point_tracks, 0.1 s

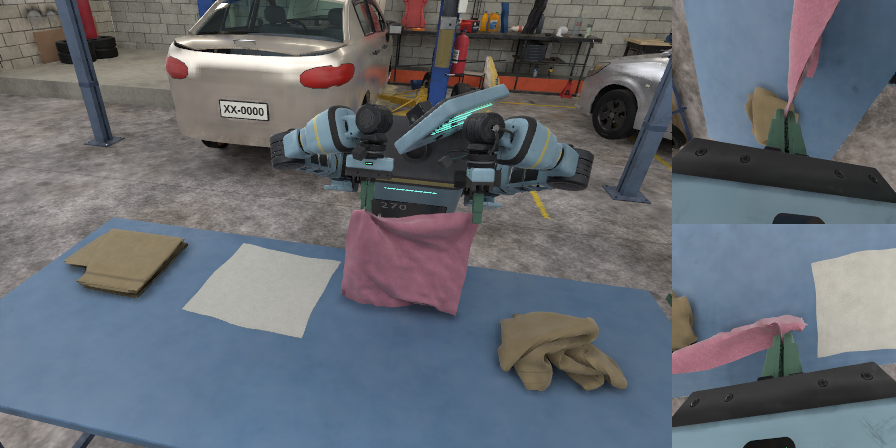R 74 -45 1010, -8 97 24, -98 -12 16, 3. L 335 -14 970, 1 97 23, 20 -23 95, 2. Base. Camera 1588, 2 -86 -51
0: (369.8, 156.1, 0.982)
1: (369.5, 205.3, 1.009)
2: (360.5, 204.3, 1.012)
10: (479.3, 166.4, 0.943)
11: (475.1, 216.0, 0.981)
12: (476.3, 218.0, 0.960)
base: (0.000, 0.000, 0.000)

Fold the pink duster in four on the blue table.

0: (367.6, 167.3, 0.972)
1: (367.1, 216.4, 1.002)
2: (359.0, 215.5, 1.005)
10: (478.5, 178.5, 0.933)
11: (474.2, 227.6, 0.975)
12: (475.5, 230.5, 0.951)
